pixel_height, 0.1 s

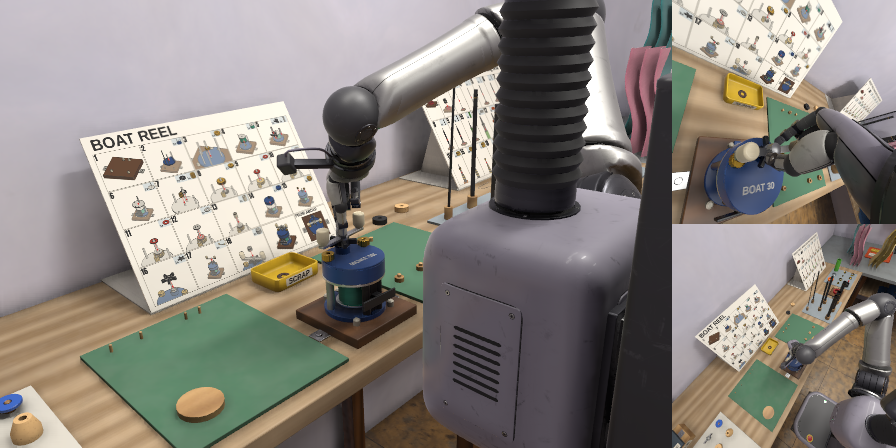R -8 295 781, 0 100 0, -8 0 100, 8, tips 13 25 105, 14 52 106, 6 38 53, -8 37 46. Base. Camera 429, -2 35 94, 100 5 0

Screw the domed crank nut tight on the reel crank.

R341226134500500500506t500495500i500506500m500500501r500500500 B500500500
